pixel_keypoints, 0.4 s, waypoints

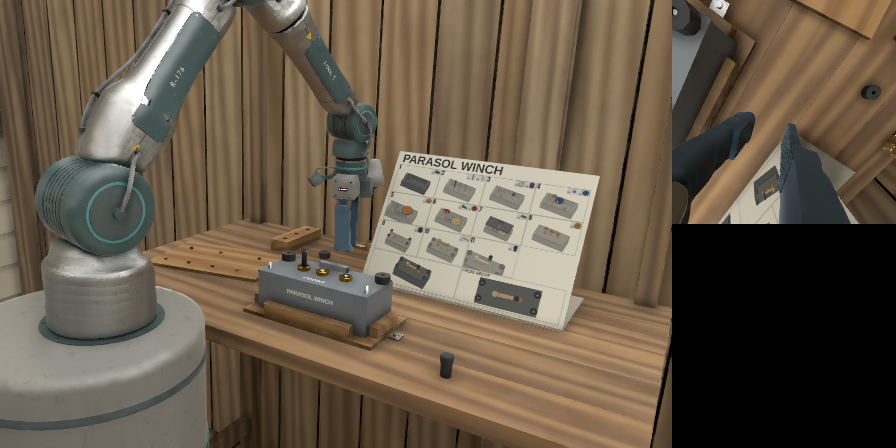R 26 34 1257, -2 95 30, 25 -29 92, 37. Base. Camera 465, 4 -96 -27

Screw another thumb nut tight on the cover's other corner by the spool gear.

R498440578501522578490511573 B500500500
